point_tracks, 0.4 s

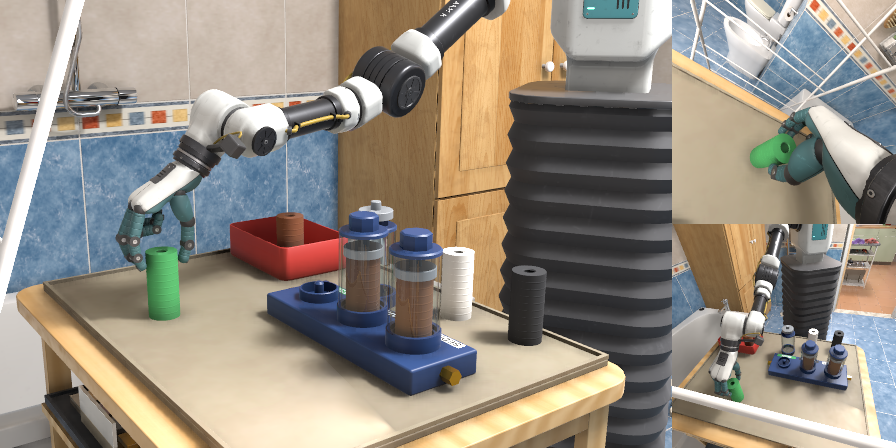R -255 48 1169, 0 97 25, -89 11 -44, 48, tips 15 14 125, 24 78 126, 6 77 126, -10 41 66, -21 39 60. Base. Camera 1244, 0 -97 -25
0: (155.5, 175.1, 1.139)
1: (182.8, 252.8, 1.184)
2: (136.8, 259.0, 1.154)
3: (0.015, 0.014, 0.125)
4: (0.024, 0.078, 0.126)
5: (0.006, 0.077, 0.126)
6: (-0.010, 0.041, 0.066)
7: (-0.021, 0.039, 0.060)
base: (0.000, 0.000, 0.000)

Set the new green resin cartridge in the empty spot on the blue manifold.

0: (155.9, 179.5, 1.140)
1: (178.9, 257.5, 1.183)
2: (141.3, 262.5, 1.158)
3: (0.015, 0.018, 0.125)
4: (0.024, 0.068, 0.126)
5: (0.006, 0.070, 0.126)
6: (-0.010, 0.040, 0.066)
